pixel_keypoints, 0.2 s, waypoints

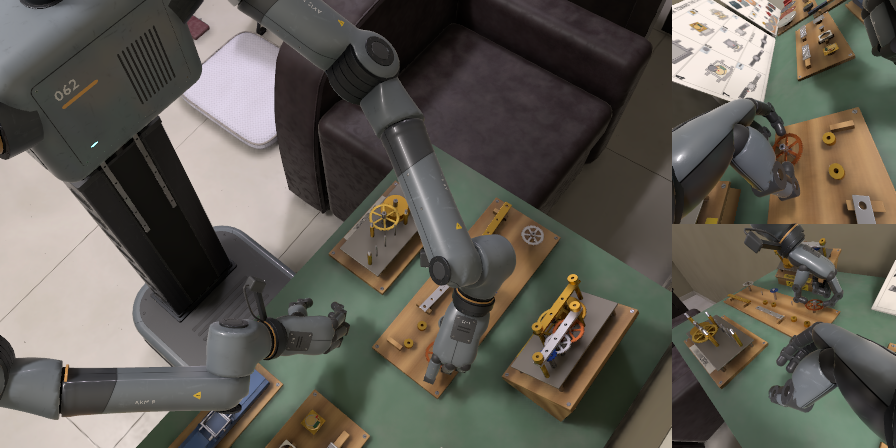R -27 147 1168, 12 -25 96, 96 29 -4, 30, tips 17 23 123, 26 70 125, 6 70 125, -15 71 121. L 181 226 1145, 1 45 89, 30 -85 43, 23, tips 17 -19 108, 26 -73 109, 6 -44 66, -13 -41 59. Base. Camera 1158, -7 -47 -88

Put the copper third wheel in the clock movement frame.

R473666500469617500500631500t500500500i500500500m500499500r500500500 L614662493606682491602705496t501497499i500503499m500500499r500500500 B500500500
